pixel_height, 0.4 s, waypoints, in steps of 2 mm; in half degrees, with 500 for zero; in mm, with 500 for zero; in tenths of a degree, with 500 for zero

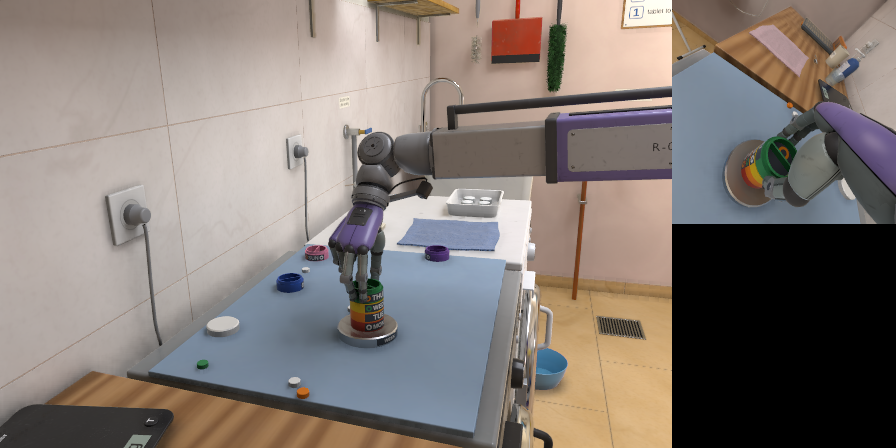R 35 359 837, 2 100 0, -47 1 -88, 48, tips 15 15 122, 24 78 123, 6 78 123, -8 29 64, -17 31 56. Base. Camera 1307, -1 28 96, 100 4 0

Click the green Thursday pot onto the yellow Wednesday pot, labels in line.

R366292468500500500485t504543483i497476495m500476492r500500499l500500501 B500500500
